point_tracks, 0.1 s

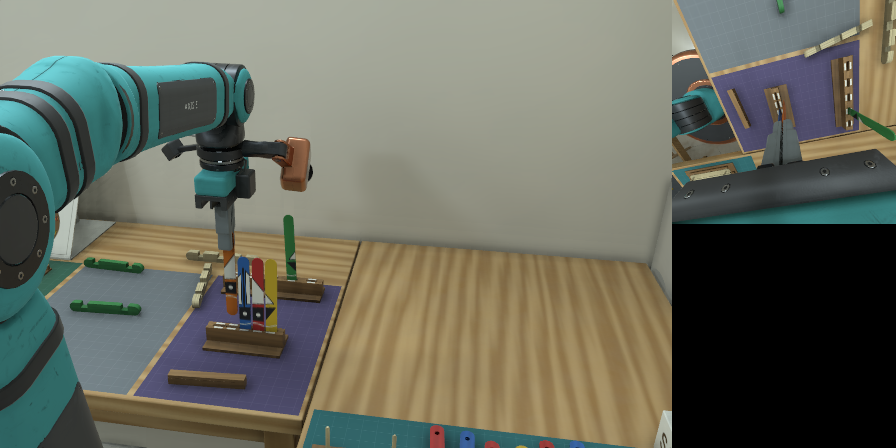R -167 25 988, -2 91 41, 17 -40 90, 1. Camera 594, 1 -92 -40
0: (221.3, 164.4, 0.939)
1: (223.1, 242.4, 0.978)
2: (227.6, 236.6, 0.997)

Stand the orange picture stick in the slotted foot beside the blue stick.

0: (219.7, 170.3, 0.927)
1: (221.8, 249.0, 0.966)
2: (226.1, 243.3, 0.984)
